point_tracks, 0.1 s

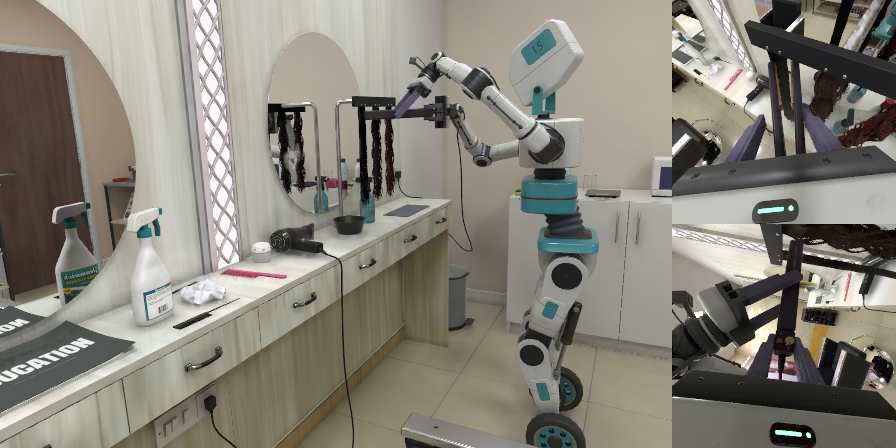R 355 -431 1903, -57 19 -80, 4 98 21, 34. L 228 -417 1881, -65 76 4, -16 -19 97, 70. Base. Camera 1332, -5 -98 -21
0: (439.3, 111.2, 1.999)
1: (426.7, 104.4, 1.898)
2: (426.7, 118.6, 1.909)
10: (415.2, 89.7, 1.875)
11: (391.4, 114.2, 1.924)
12: (398.0, 113.7, 1.837)
base: (0.000, 0.000, 0.000)

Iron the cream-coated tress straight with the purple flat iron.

0: (434.4, 111.3, 1.997)
1: (421.2, 108.8, 1.900)
2: (421.2, 114.1, 1.905)
10: (409.7, 90.1, 1.874)
11: (385.9, 114.5, 1.923)
12: (392.2, 114.0, 1.836)
